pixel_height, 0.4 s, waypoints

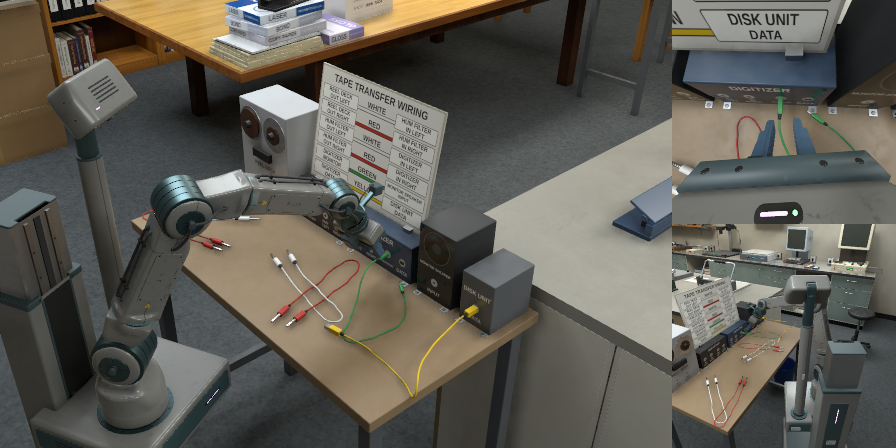R 79 990 1486, 36 84 39, 74 0 -67, 25. Base. Camera 1086, 0 53 85, 100 1 0

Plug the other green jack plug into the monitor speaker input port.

R393261081514439492500 B500500500
